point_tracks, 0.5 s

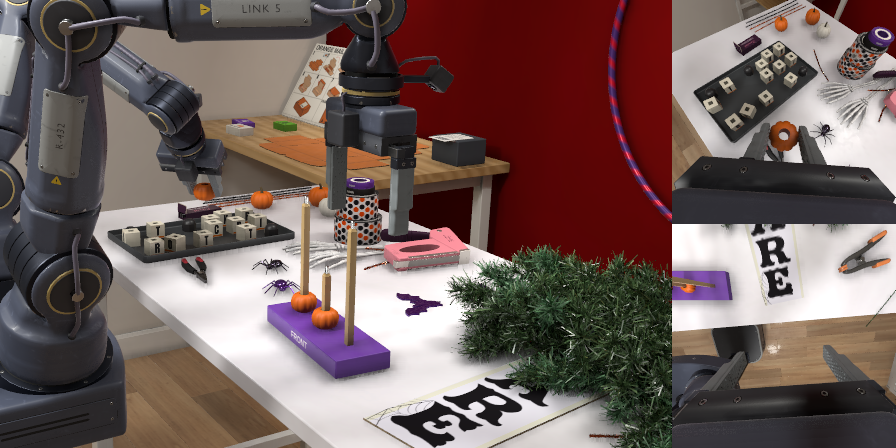R 34 -15 1033, -3 96 27, 54 24 -80, 110. L -242 -66 1710, 12 56 82, 97 9 -21, 40. Base. Camera 571, 3 -96 -27
0: (369.4, 102.1, 1.000)
1: (333.7, 196.6, 1.085)
2: (400.2, 223.8, 0.980)
10: (187.4, 145.8, 1.612)
11: (219.2, 188.3, 1.704)
12: (188.7, 185.7, 1.717)
base: (0.000, 0.000, 0.000)

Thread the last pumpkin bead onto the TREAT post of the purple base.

0: (369.3, 102.1, 1.000)
1: (333.7, 196.7, 1.085)
2: (400.3, 223.9, 0.980)
10: (206.9, 129.9, 1.523)
11: (250.3, 178.9, 1.594)
12: (225.2, 174.0, 1.625)
